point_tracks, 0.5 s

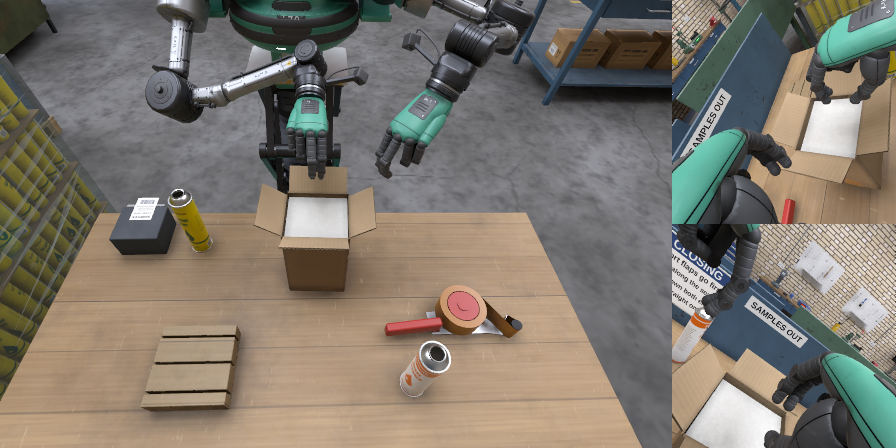R -39 -112 686, -2 88 47, 1 47 -88, 26, tips 15 26 124, 24 67 126, 7 68 126, -10 40 66, -22 39 60. L 120 -121 645, -4 62 79, 74 -52 44, 57, tips 15 -11 125, 24 -83 126, 6 -83 125, -10 -40 66, -22 -39 60. Base. Camera 784, 3 -62 -78
0: (315.8, 106.6, 0.629)
1: (316.4, 164.4, 0.706)
2: (315.5, 171.9, 0.665)
3: (0.015, 0.026, 0.124)
4: (0.024, 0.067, 0.126)
5: (0.007, 0.068, 0.126)
6: (-0.010, 0.040, 0.066)
7: (-0.022, 0.039, 0.060)
10: (410.8, 104.4, 0.551)
11: (410.1, 151.7, 0.662)
12: (383.8, 169.1, 0.628)
13: (0.015, -0.011, 0.125)
14: (0.024, -0.083, 0.126)
15: (0.006, -0.083, 0.125)
16: (-0.010, -0.040, 0.066)
17: (-0.022, -0.039, 0.060)
base: (0.000, 0.000, 0.000)

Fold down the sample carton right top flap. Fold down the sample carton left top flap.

0: (300.6, 108.2, 0.622)
1: (307.3, 166.3, 0.698)
2: (305.9, 172.7, 0.666)
3: (0.015, 0.031, 0.124)
4: (0.024, 0.062, 0.126)
5: (0.007, 0.062, 0.126)
7: (-0.021, 0.039, 0.060)
10: (415.5, 110.1, 0.553)
11: (408.1, 156.0, 0.665)
12: (386.8, 171.7, 0.633)
13: (0.015, -0.016, 0.125)
14: (0.024, -0.078, 0.126)
15: (0.007, -0.078, 0.125)
16: (-0.010, -0.041, 0.066)
17: (-0.021, -0.039, 0.060)
